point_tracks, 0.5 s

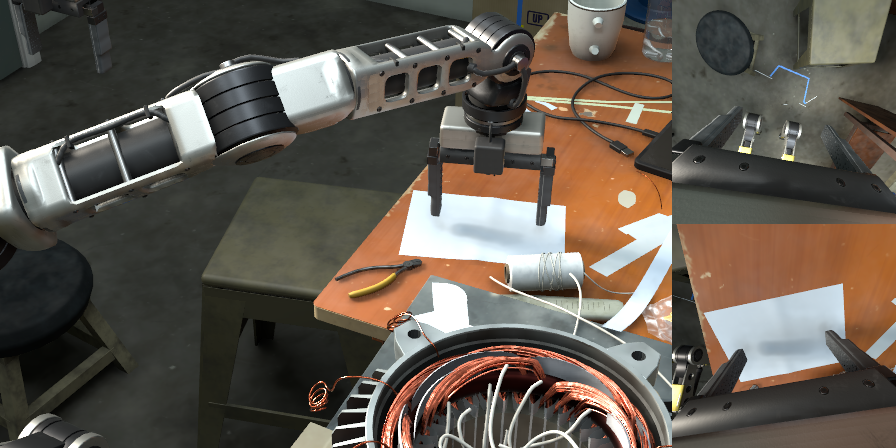R 177 -18 1297, 4 80 60, 98 9 -18, 110. L -356 -227 1487, 4 80 60, 87 27 -41, 110. Camera 1540, -4 -80 -60
0: (492.3, 118.7, 1.224)
1: (431.6, 202.2, 1.309)
2: (544.3, 212.1, 1.285)
10: (49.7, -32.5, 1.415)
11: (105.3, 62.4, 1.460)
12: (29.8, 42.1, 1.514)

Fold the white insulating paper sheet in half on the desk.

0: (494.0, 133.6, 1.236)
1: (433.7, 215.7, 1.320)
2: (545.5, 225.1, 1.297)
10: (49.8, -32.3, 1.416)
11: (105.3, 62.5, 1.461)
12: (29.8, 42.3, 1.514)
